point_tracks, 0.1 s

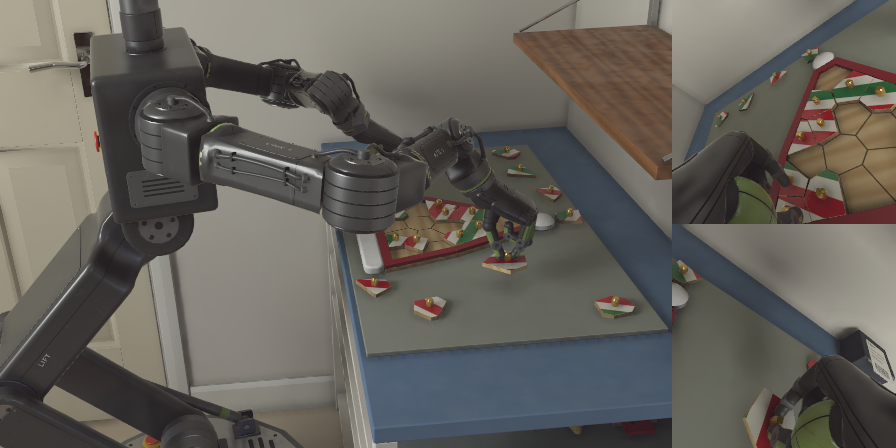R 282 45 1430, 4 90 44, 100 -1 -7, 1, tips 15 34 124, 16 56 125, 7 44 66, -10 41 58, -22 41 53. L 100 -76 1692, 4 90 44, -94 18 -29, 12, tips 15 -28 124, 15 -66 126, 7 -43 74, -10 -41 66, -21 -40 59. Base. Camera 757, -4 -90 -44
0: (511.7, 183.5, 1.378)
1: (501.4, 250.9, 1.431)
2: (514.3, 250.8, 1.430)
3: (0.015, 0.034, 0.124)
4: (0.016, 0.056, 0.125)
5: (0.007, 0.044, 0.066)
6: (-0.010, 0.041, 0.058)
7: (-0.022, 0.041, 0.053)
10: (386.1, 125.0, 1.639)
11: (379.4, 185.2, 1.688)
12: (394.6, 182.4, 1.697)
13: (0.015, -0.028, 0.124)
14: (0.015, -0.066, 0.126)
15: (0.007, -0.043, 0.074)
16: (-0.010, -0.041, 0.066)
17: (-0.021, -0.040, 0.059)
base: (0.000, 0.000, 0.000)

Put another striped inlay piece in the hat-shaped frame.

0: (509.6, 169.0, 1.426)
1: (500.7, 235.4, 1.478)
2: (511.9, 233.7, 1.482)
3: (0.016, 0.047, 0.120)
4: (0.018, 0.044, 0.120)
5: (0.007, 0.044, 0.065)
6: (-0.010, 0.041, 0.057)
7: (-0.021, 0.042, 0.051)
10: (379.2, 118.4, 1.674)
11: (373.2, 178.0, 1.720)
12: (386.5, 174.2, 1.734)
14: (0.016, -0.066, 0.126)
15: (0.006, -0.043, 0.074)
16: (-0.010, -0.041, 0.065)
17: (-0.021, -0.039, 0.059)
